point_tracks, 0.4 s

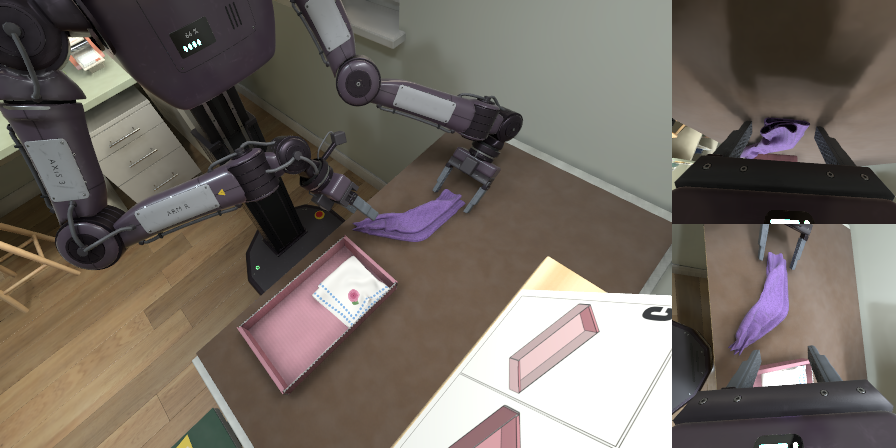R 56 -30 693, 69 47 55, 50 23 -83, 67. L 310 -70 834, -39 80 45, 65 59 -47, 89. Base. Camera 736, -14 -52 -84
0: (321.6, 179.8, 0.627)
1: (349.8, 205.9, 0.729)
2: (372.2, 213.6, 0.656)
10: (478.6, 156.4, 0.780)
11: (469.0, 208.5, 0.809)
12: (434.9, 185.8, 0.860)
base: (0.000, 0.000, 0.000)

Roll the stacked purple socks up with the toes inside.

0: (316.7, 185.6, 0.621)
1: (348.4, 215.4, 0.715)
2: (374.4, 211.7, 0.639)
10: (478.2, 157.1, 0.781)
11: (462.1, 204.8, 0.819)
12: (440.5, 190.4, 0.851)
